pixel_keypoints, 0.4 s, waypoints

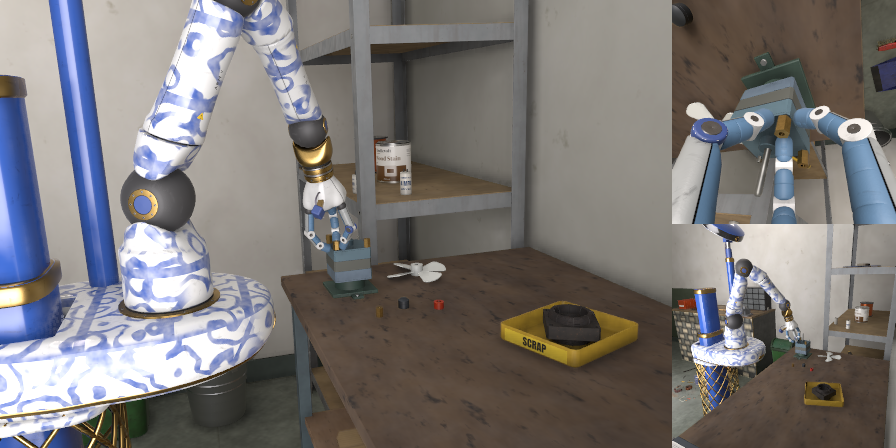R -2 38 1241, 20 88 44, -80 -11 59, 22, tips 0 -19 147, 17 9 146, -16 9 147. Base. Camera 420, -5 -98 -21

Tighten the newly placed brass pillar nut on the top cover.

R486448499506521512490529486t500500500i500500500m500500500
